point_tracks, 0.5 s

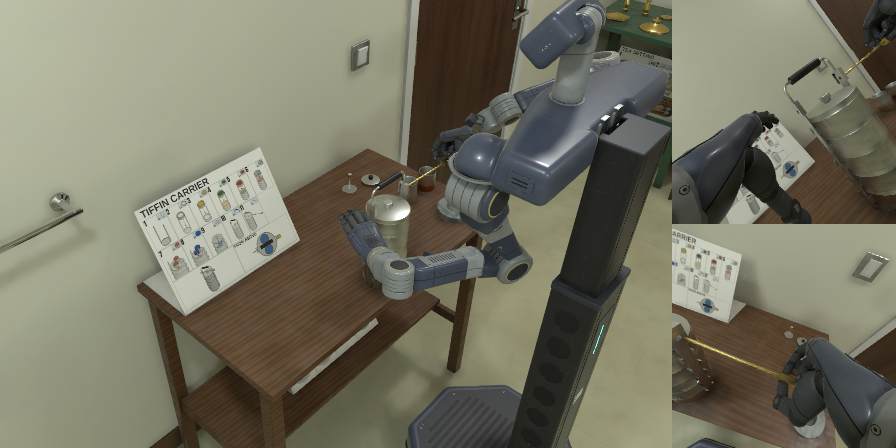R 298 -159 1834, -25 89 39, -69 -44 58, 3, tips 18 34 106, 18 59 107, 7 45 62, -10 43 56, -22 42 51. L 63 47 1614, -25 20 95, 28 95 -13, 96, tips 15 28 114, 21 -121 115, 4 -122 116, -13 -122 112, -28 -118 91. Base. Camera 1255, 0 -79 -62
0: (456.0, 124.9, 1.788)
1: (445.6, 167.5, 1.827)
2: (439.0, 164.2, 1.841)
3: (0.018, 0.034, 0.106)
4: (0.018, 0.059, 0.107)
5: (0.007, 0.045, 0.062)
6: (-0.010, 0.043, 0.056)
7: (-0.022, 0.042, 0.051)
10: (375.9, 233.2, 1.500)
11: (367.6, 265.2, 1.606)
12: (354.2, 219.8, 1.622)
13: (0.015, 0.028, 0.114)
14: (0.021, -0.121, 0.115)
15: (0.004, -0.122, 0.116)
16: (-0.013, -0.122, 0.112)
17: (-0.028, -0.118, 0.091)
base: (0.000, 0.000, 0.000)

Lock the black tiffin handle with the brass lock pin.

0: (453.6, 126.4, 1.781)
1: (442.7, 168.8, 1.822)
2: (437.1, 166.0, 1.833)
3: (0.019, 0.041, 0.102)
4: (0.020, 0.049, 0.102)
5: (0.007, 0.044, 0.063)
6: (-0.011, 0.042, 0.057)
7: (-0.021, 0.042, 0.051)
10: (375.9, 233.1, 1.501)
11: (367.6, 265.1, 1.607)
12: (354.2, 219.8, 1.622)
